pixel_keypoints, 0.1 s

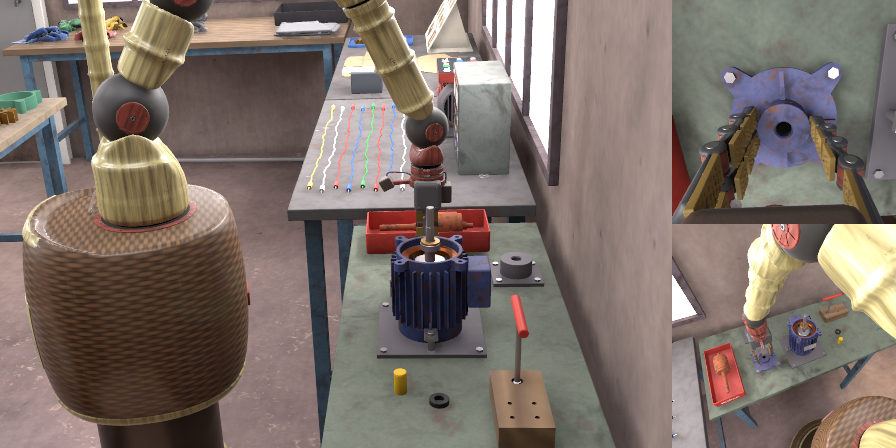R 186 71 1730, 5 92 38, -8 39 -92, 53. Base. Camera 796, -5 -92 -39

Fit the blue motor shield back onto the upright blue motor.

R590436490589511488590529492 B500500500
